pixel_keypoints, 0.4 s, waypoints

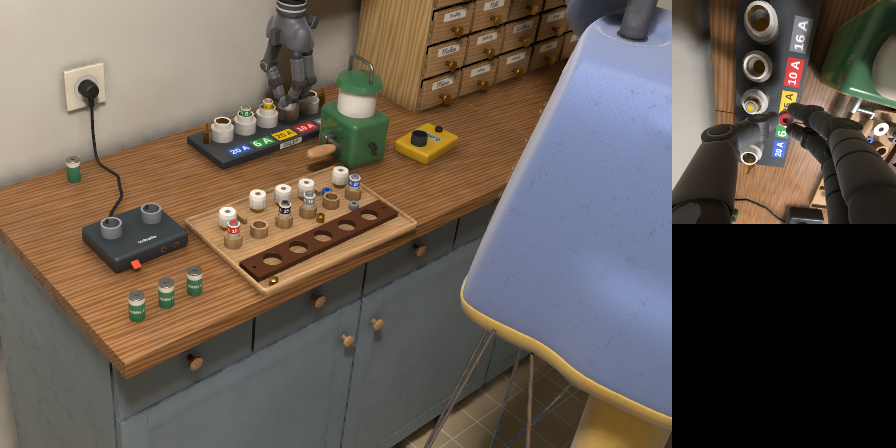R -107 -276 1847, -10 82 56, 74 44 -51, 8, tips 0 -17 177, 15 13 178, -15 14 178. Camera 1817, 9 -82 -57

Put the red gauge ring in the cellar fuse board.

R457209537450283535456288538t500503499i500497499m500498499
